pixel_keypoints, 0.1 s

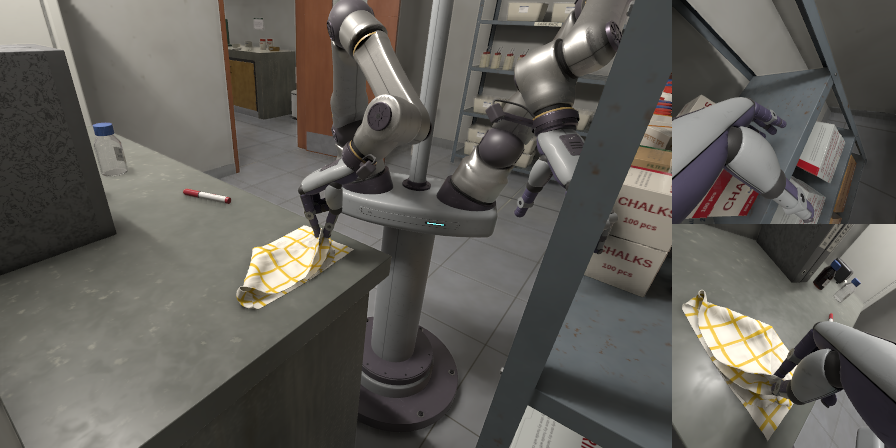R -29 11 739, -1 88 48, -95 -15 26, 0, tips 17 41 138, 23 56 138, 6 32 82, -11 28 71. L 337 6 601, -3 88 48, -23 -47 85, 106, tips 17 12 136, 28 -115 137, 5 -116 138, -18 -116 134. Camera 1272, 3 -88 -48

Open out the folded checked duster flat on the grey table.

R477406476483496478473494478t501519493i499484493m500499496r500500499 L733396500
